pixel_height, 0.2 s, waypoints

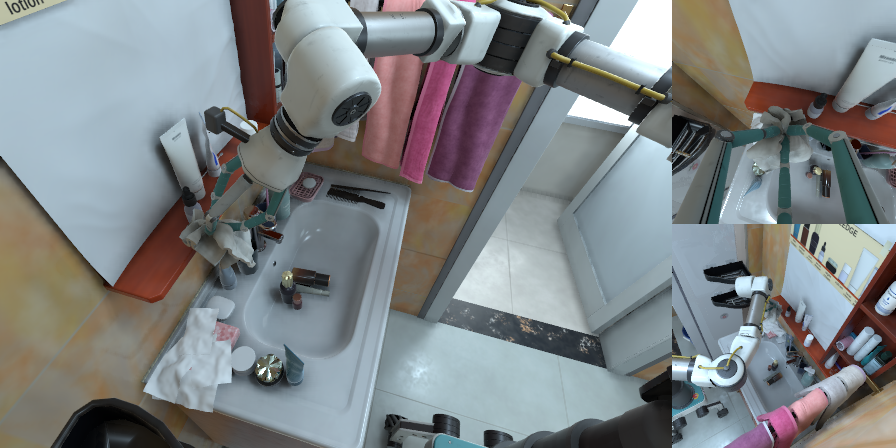R -157 413 354, -58 82 0, 41 29 87, 8, tips 0 -12 200, 10 4 200, -6 5 200. Base. Camera 895, 5 75 66, 100 -6 0

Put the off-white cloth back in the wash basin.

R230223477500500500502t500517494i480490492m519487491 B500500500
